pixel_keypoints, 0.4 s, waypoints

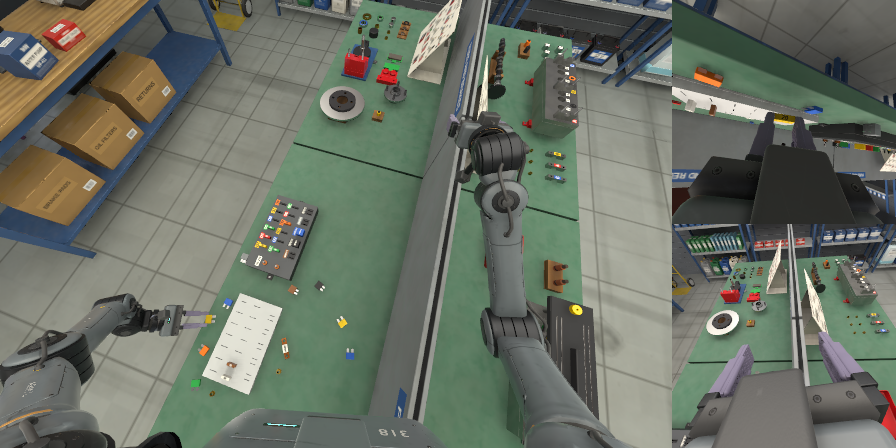R 343 -252 593, 23 -61 76, 97 17 -17, 94. L -477 343 855, 76 21 61, -3 -93 36, 28. Base. Camera 974, 0 -36 -93

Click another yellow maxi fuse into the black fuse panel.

R647373500 L319637427363631430362640443 B501500500
